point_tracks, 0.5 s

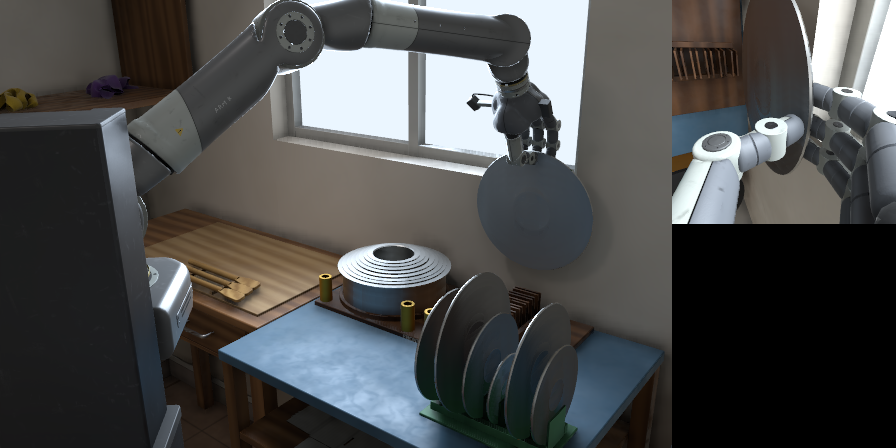R 387 -127 1365, 35 69 63, 56 -69 45, 0, tips 0 6 167, 30 27 177, 0 26 177, -30 26 177. Base. Camera 721, -4 -94 -34
0: (518.3, 111.6, 1.289)
1: (526.7, 162.7, 1.360)
2: (531.0, 156.1, 1.370)
3: (0.000, 0.006, 0.167)
4: (0.030, 0.027, 0.177)
5: (0.000, 0.026, 0.177)
6: (-0.030, 0.026, 0.177)
base: (0.000, 0.000, 0.000)

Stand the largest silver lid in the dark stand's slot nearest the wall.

0: (517.3, 127.0, 1.302)
1: (525.9, 176.5, 1.374)
2: (530.1, 169.9, 1.383)
3: (0.000, 0.009, 0.165)
4: (0.030, 0.023, 0.176)
5: (0.000, 0.022, 0.175)
6: (-0.030, 0.021, 0.175)
